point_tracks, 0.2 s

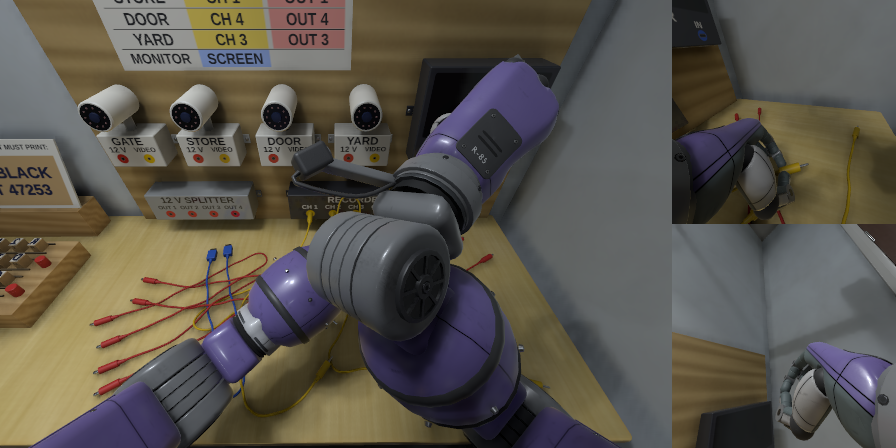R 144 -122 291, 32 -41 85, 64 -57 -51, 0, tips 17 39 106, 20 51 107, 6 44 68, -10 41 60. L 178 170 532, 27 90 33, -80 41 -45, 1, tips 17 -34 106, 19 -55 108, 7 -44 63, -10 -43 56. Base. Head 0 43. Camera 514, 0 -74 -68
0: (493.2, 114.7, 0.189)
1: (466.0, 112.2, 0.296)
2: (483.4, 97.0, 0.286)
3: (0.017, 0.039, 0.106)
4: (0.020, 0.051, 0.107)
5: (0.006, 0.044, 0.068)
6: (-0.010, 0.041, 0.060)
10: (418.6, 258.4, 0.492)
11: (426.0, 316.2, 0.527)
12: (433.1, 310.1, 0.537)
13: (0.017, -0.034, 0.106)
14: (0.019, -0.055, 0.108)
15: (0.007, -0.044, 0.063)
16: (-0.010, -0.043, 0.056)
base: (0.000, 0.000, 0.000)
head: (-0.001, 0.742)

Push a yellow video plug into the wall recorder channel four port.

0: (493.2, 114.8, 0.189)
1: (466.0, 112.3, 0.296)
2: (483.4, 97.2, 0.286)
3: (0.017, 0.041, 0.105)
4: (0.020, 0.049, 0.106)
10: (419.0, 256.5, 0.489)
11: (426.7, 314.7, 0.524)
12: (433.6, 308.9, 0.533)
13: (0.018, -0.039, 0.104)
14: (0.020, -0.049, 0.105)
15: (0.007, -0.045, 0.063)
16: (-0.010, -0.043, 0.055)
